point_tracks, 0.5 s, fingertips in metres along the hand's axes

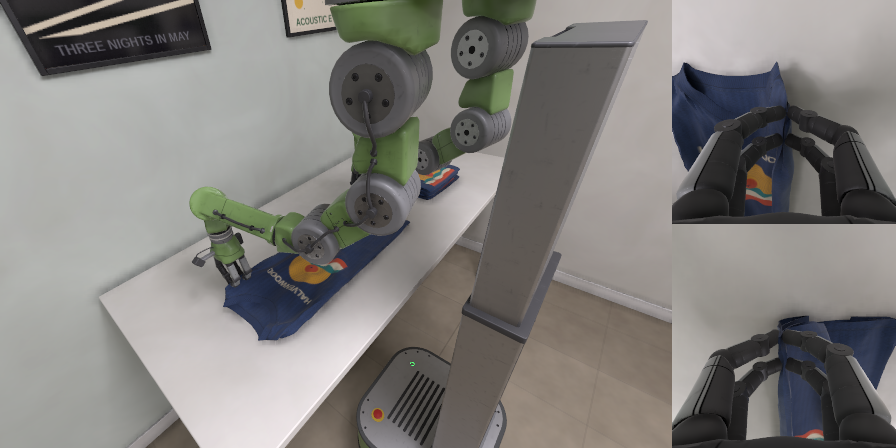R 114 -126 1238, 8 82 56, 75 33 -58, 0, tips 19 -9 143, 18 6 142, -18 8 143, -18 -8 143. L -283 157 885, 8 82 57, -75 -33 58, 0, tips 19 10 144, 18 -6 142, -18 -8 143, -18 8 144. Base. Camera 694, -8 -82 -57
0: (362.5, 163.8, 1.171)
1: (361.3, 190.9, 1.244)
2: (365.3, 192.2, 1.233)
3 thumb: (0.019, -0.009, 0.143)
4 index: (0.018, 0.006, 0.142)
5 middle: (-0.018, 0.008, 0.143)
6 ring: (-0.018, -0.008, 0.143)
10: (224.5, 245.2, 0.817)
11: (234.5, 276.2, 0.891)
12: (238.5, 279.3, 0.880)
13 thumb: (0.019, 0.010, 0.144)
14 index: (0.018, -0.006, 0.142)
15 middle: (-0.018, -0.008, 0.143)
16 ring: (-0.018, 0.008, 0.144)
base: (0.000, 0.000, 0.000)

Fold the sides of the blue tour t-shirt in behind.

0: (354.2, 169.1, 1.212)
1: (355.0, 195.6, 1.281)
2: (358.8, 196.6, 1.269)
3 thumb: (0.019, 0.018, 0.126)
4 index: (0.018, -0.030, 0.116)
5 middle: (-0.018, -0.030, 0.115)
6 ring: (-0.018, 0.030, 0.115)
10: (219.5, 248.9, 0.859)
11: (230.9, 279.4, 0.928)
12: (234.6, 282.1, 0.916)
13 thumb: (0.019, -0.019, 0.126)
14 index: (0.018, 0.031, 0.115)
15 middle: (-0.018, 0.031, 0.114)
16 ring: (-0.018, -0.031, 0.114)
